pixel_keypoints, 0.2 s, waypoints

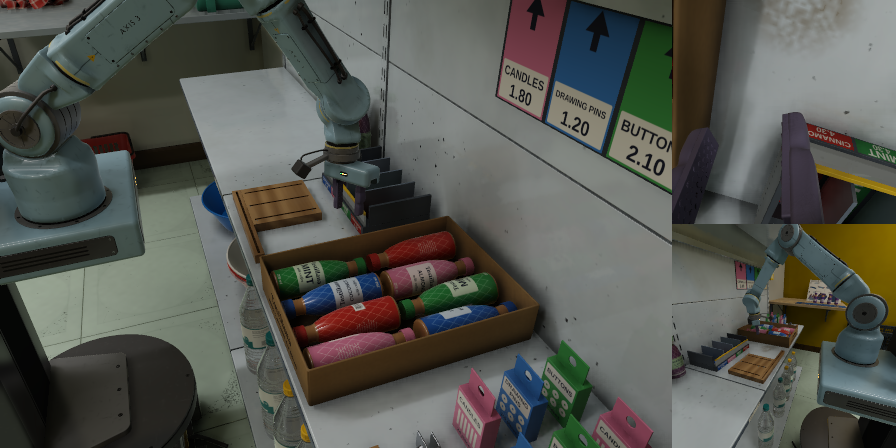R 9 -42 1045, -2 91 41, -76 -28 59, 41. Camera 641, -1 -84 -54

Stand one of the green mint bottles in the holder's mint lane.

R507396452515495458496477466
